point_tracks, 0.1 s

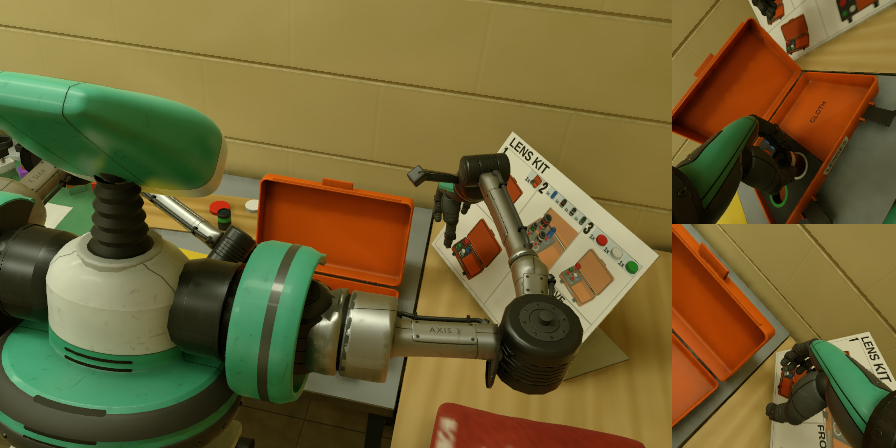R 201 7 1270, -5 80 60, -5 -61 79, 60, tips 15 9 125, 21 84 125, 4 84 125, -12 85 122, -27 87 109. L -97 146 1246, -6 76 65, -62 48 -62, 24, tips 15 -28 124, 24 -64 124, 5 -71 125, -10 -42 56, -22 -41 51. Base. Camera 950, 5 -79 -60
0: (454.1, 172.3, 1.198)
1: (447.6, 240.3, 1.238)
2: (440.2, 214.0, 1.302)
3: (0.015, 0.009, 0.125)
4: (0.021, 0.084, 0.125)
5: (0.004, 0.084, 0.125)
6: (-0.012, 0.085, 0.122)
7: (-0.027, 0.087, 0.109)
10: (282.0, 255.2, 1.168)
11: (273.1, 310.2, 1.232)
12: (289.4, 296.6, 1.259)
13: (0.015, -0.028, 0.124)
14: (0.024, -0.064, 0.124)
15: (0.005, -0.071, 0.125)
16: (-0.010, -0.042, 0.056)
17: (-0.022, -0.041, 0.051)
base: (0.000, 0.000, 0.000)

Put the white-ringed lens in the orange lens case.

0: (453.9, 172.2, 1.198)
1: (447.5, 240.3, 1.238)
2: (440.0, 213.8, 1.302)
5: (0.004, 0.085, 0.125)
7: (-0.028, 0.087, 0.109)
10: (282.1, 257.5, 1.171)
11: (276.0, 310.0, 1.240)
12: (286.9, 300.9, 1.258)
13: (0.017, -0.054, 0.114)
14: (0.022, -0.056, 0.122)
15: (0.005, -0.052, 0.118)
16: (-0.010, -0.043, 0.056)
17: (-0.021, -0.041, 0.051)
